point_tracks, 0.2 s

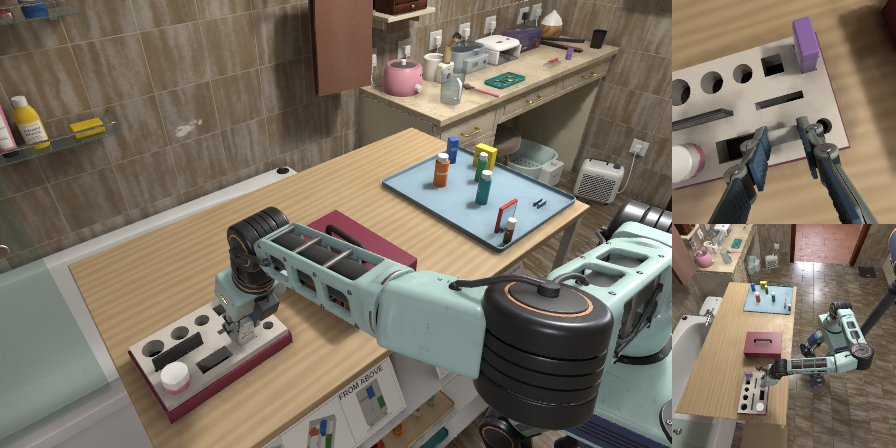R -163 176 810, -24 56 79, 75 -41 52, 33. Base. Camera 706, -3 -80 -60
0: (249.0, 292.5, 0.715)
1: (229.9, 330.2, 0.797)
2: (255.4, 314.7, 0.824)
base: (0.000, 0.000, 0.000)

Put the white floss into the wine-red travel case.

0: (249.5, 295.2, 0.718)
1: (232.4, 331.2, 0.802)
2: (254.0, 318.1, 0.825)
